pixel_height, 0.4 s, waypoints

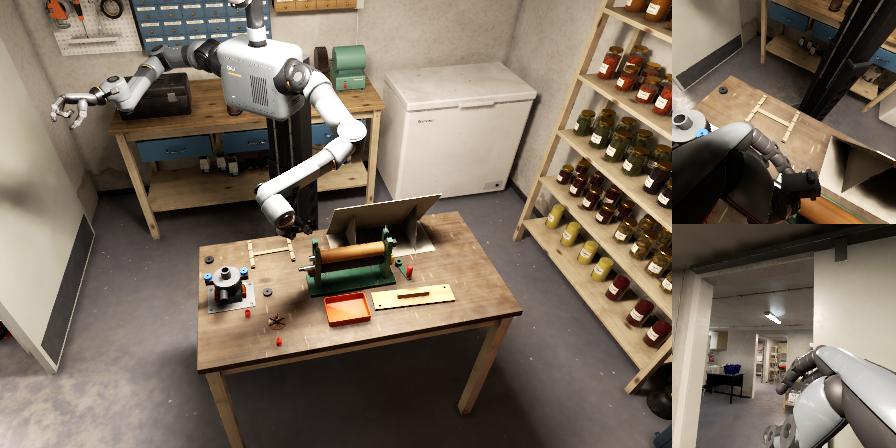R -902 732 1327, -27 57 -78, -80 -58 -15, 23, tips 17 19 124, 26 73 125, 6 44 75, -13 40 66. L -95 988 1076, 67 70 24, 70 -50 -50, 6, tips 17 -29 123, 25 -58 125, 6 -45 63, -14 -43 56. Base. Camera 1288, 1 66 75, 100 -1 0

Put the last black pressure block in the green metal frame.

R063121556500500500499t500500500i500500500m500500500r500500499 L305230292518536532494t503480494i498519492m500500500r500500500 B500500500
